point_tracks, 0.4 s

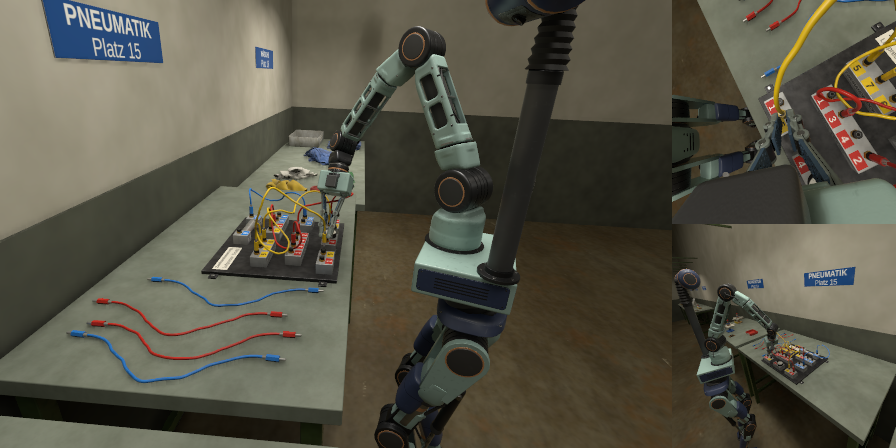R -29 23 1118, -19 98 -11, -95 -15 28, 11. Base. Camera 1445, 4 -92 -38
0: (332.8, 192.4, 1.132)
1: (330.2, 231.5, 1.114)
2: (320.7, 230.0, 1.122)
base: (0.000, 0.000, 0.000)

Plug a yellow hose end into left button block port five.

0: (332.1, 193.8, 1.143)
1: (327.9, 232.3, 1.125)
2: (321.7, 231.3, 1.131)
